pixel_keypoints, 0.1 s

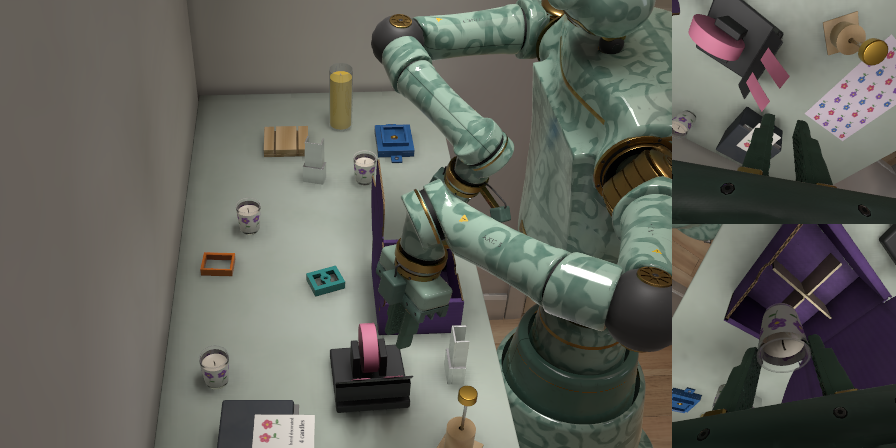R 171 6 1542, -28 60 75, -54 55 -64, 48. L 89 155 1267, -16 80 58, 48 58 -66, 20. Base. Camera 1170, 0 -76 -65

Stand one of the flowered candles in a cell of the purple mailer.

R622441504603492502587521505 L580564500 B500500500
